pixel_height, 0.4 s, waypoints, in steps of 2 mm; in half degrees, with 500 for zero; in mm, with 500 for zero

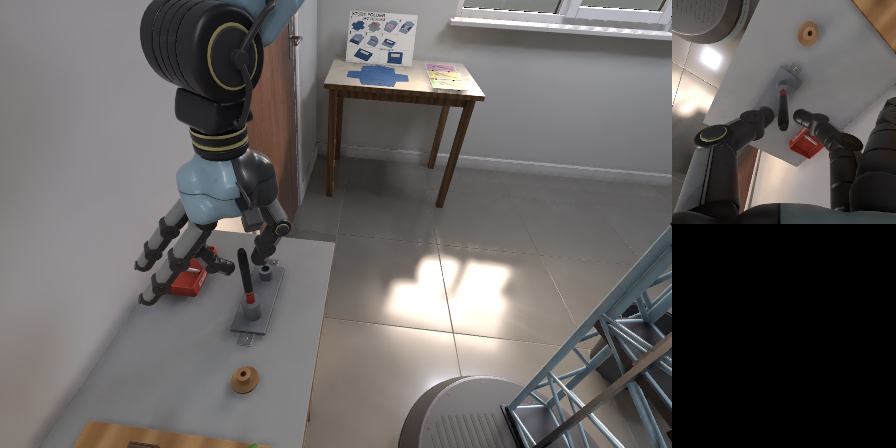R -122 357 342, -1 100 0, -89 -1 -45, 24, tips 0 -25 176, 30 122 159, 0 22 178, -30 125 157. Camera 1353, 3 64 77, 100 -4 0

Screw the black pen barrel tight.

R241257498500497500495t500504500i500503497m500497500r500500500
